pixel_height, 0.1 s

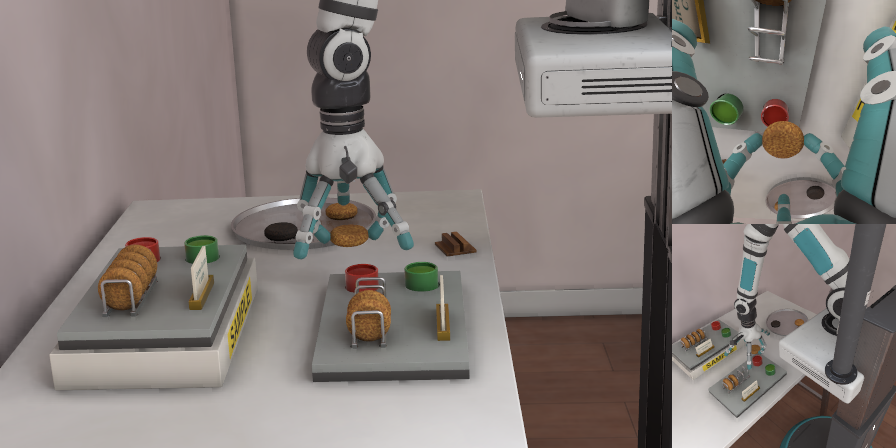R -11 510 1465, 0 100 1, -63 -1 78, 158, tips 0 -119 127, 110 -36 131, 19 28 147, -69 94 130, -34 -11 147. Base. Camera 617, -2 32 95, 100 6 0

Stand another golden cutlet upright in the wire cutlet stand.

R363244109499509499500t500500501i502499498m496496498r500500500l505503498 B500500500
